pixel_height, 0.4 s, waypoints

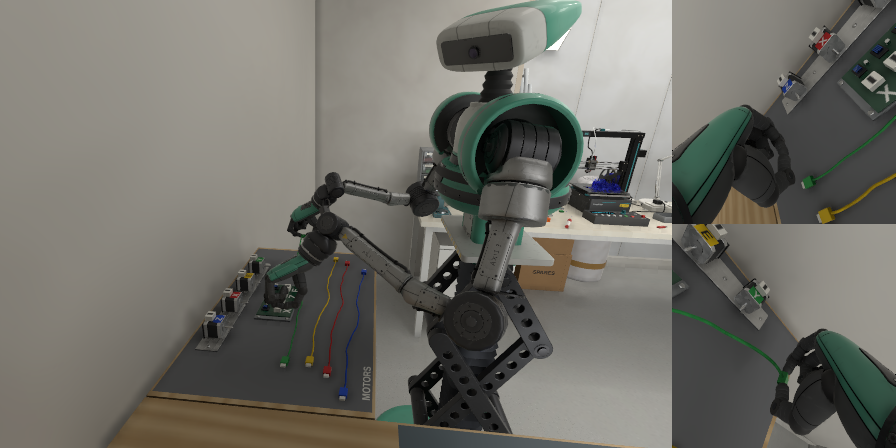R -97 466 1156, 4 96 29, -100 1 9, 5, tips 18 33 106, 18 60 108, 6 45 64, -10 42 57, -22 41 52. L -108 466 715, -3 96 -28, 99 0 -10, 0, tips 18 -40 106, 20 -51 108, 7 -43 73, -10 -40 65, -21 -39 58. Base. Camera 562, 1 34 94, 100 -2 0

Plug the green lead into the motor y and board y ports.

R303236095500500500495t500503498i501496498m500500500r500500500l500500500 L282316096483502502506t500510502i498487500m500500500r500500501l500500500 B500500500
